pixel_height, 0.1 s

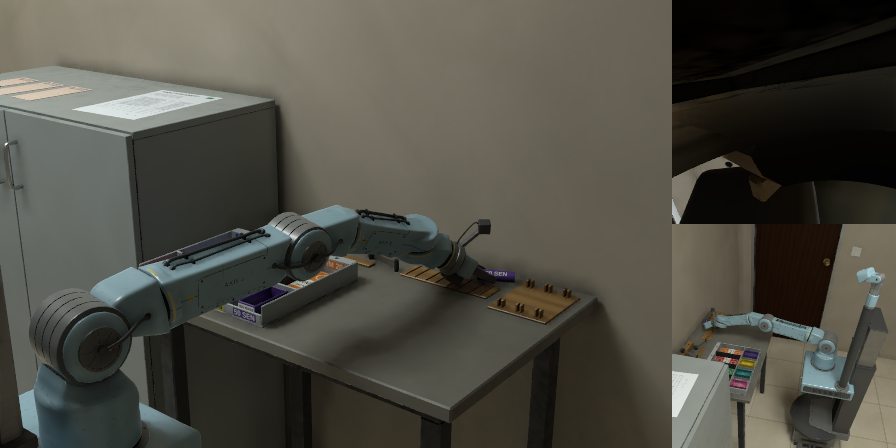R 309 706 1721, 82 52 23, -28 0 96, 46. Base. Camera 724, 0 32 95, 100 1 0

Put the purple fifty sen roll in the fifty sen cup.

R488276018500500500467 B500500500
